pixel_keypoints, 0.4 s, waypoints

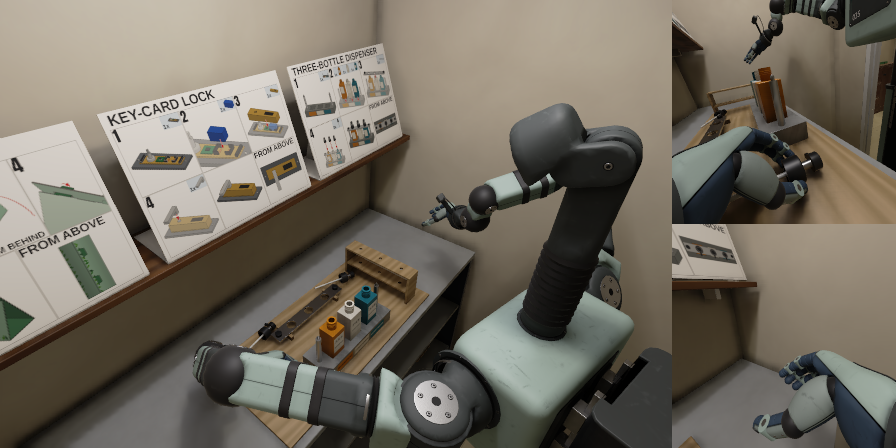R 279 -18 1158, -64 31 71, 53 -49 69, 55, tips 13 6 104, 17 73 106, 4 73 106, -10 73 103. L -109 381 935, 58 80 14, -63 55 -54, 26, tips 13 -18 104, 20 -57 105, 5 -57 105, -9 -36 47. Base. Camera 866, -1 -83 -56

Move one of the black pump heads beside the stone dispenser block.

R627469500588498503596482497t500500500m500500500r500500500 L424678500446748498461722502t500501500i500499500m500499500r500500501 B500500500
